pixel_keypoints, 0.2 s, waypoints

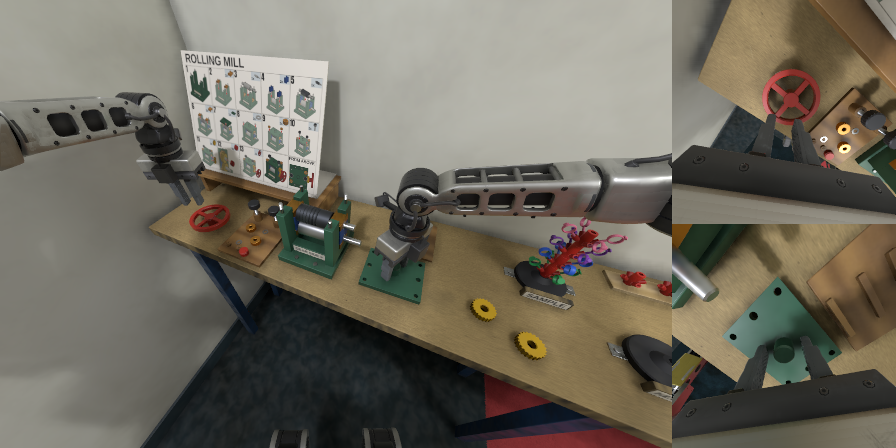R 132 99 504, 0 72 70, 78 -44 45, 46. L -363 -62 565, 0 72 69, 100 -1 0, 24. Base. Camera 1291, 0 -72 -70

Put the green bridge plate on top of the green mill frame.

R569509503552571518562559488 L331396500 B500500500
